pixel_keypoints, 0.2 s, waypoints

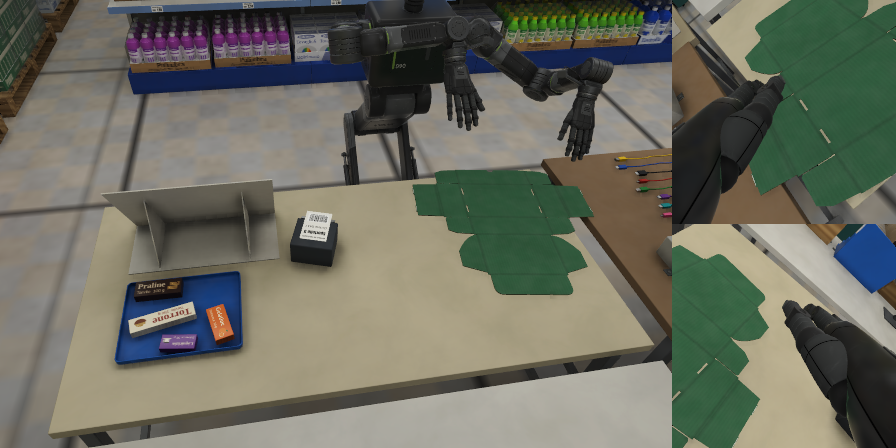R 355 -324 1404, -2 71 71, 17 70 -69, 30, tips 55 104 75, 27 145 95, 5 153 102, -17 145 97, -40 121 87. L 726 -275 1559, -22 57 79, 9 -80 60, 29, tips 55 -104 74, 27 -143 97, 4 -153 102, -17 -145 98, -39 -121 88. Base. Camera 1843, 2 -71 -71

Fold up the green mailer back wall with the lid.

R628276500617327498622339502t500500500i500499501m500500500r500500501l501500500 L745343490720375493723395489t501500499i500500500m500500500r500500500l500498497 B500500500
